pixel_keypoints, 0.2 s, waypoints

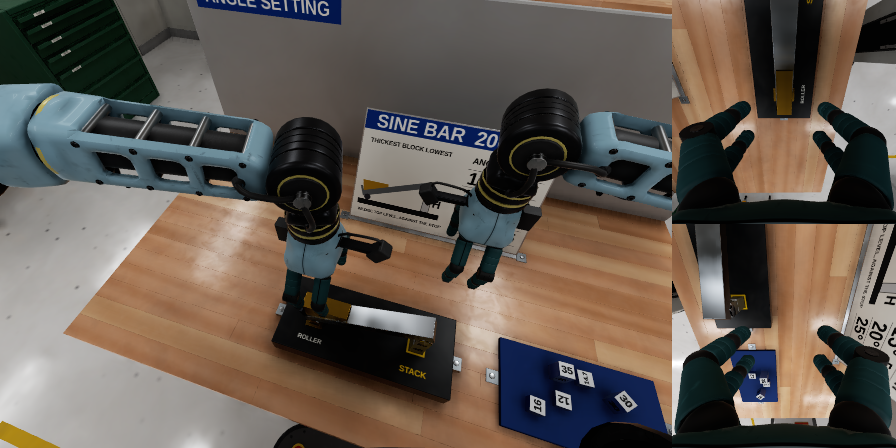R 196 47 475, 0 60 80, 29 -77 57, 69, tips 18 -43 131, 19 43 131, -19 43 131, -19 -43 131. L -23 82 456, 2 61 80, -31 76 -57, 69, tips 19 43 131, 19 -43 131, -19 -43 132, -19 42 131. Base. Camera 1514, 0 -60 -80

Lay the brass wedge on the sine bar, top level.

R654468500623583497626508502t500500500i500500500m500500500r500500500 L479504483472620483493538491t500500500i500499500m500499500r500501500 B500499500
